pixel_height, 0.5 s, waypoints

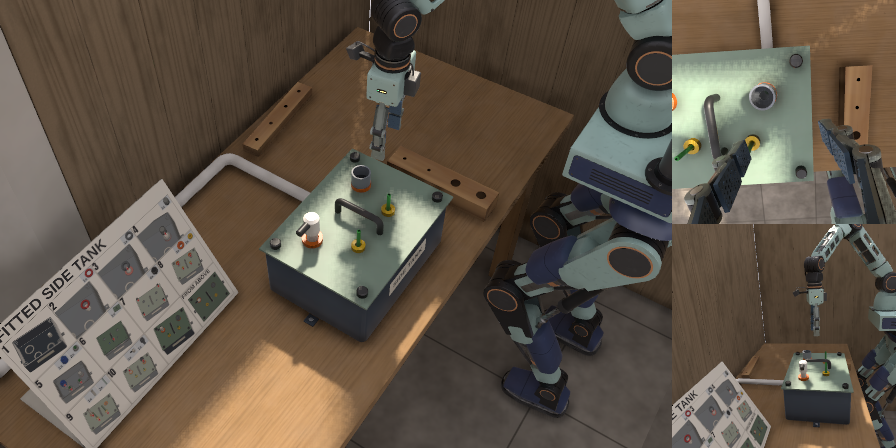R 91 1039 1063, -1 100 1, 39 0 92, 80. Base. Camera 1324, -1 78 63, 100 1 0

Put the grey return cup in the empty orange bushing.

R408119322499500499499 B500500500
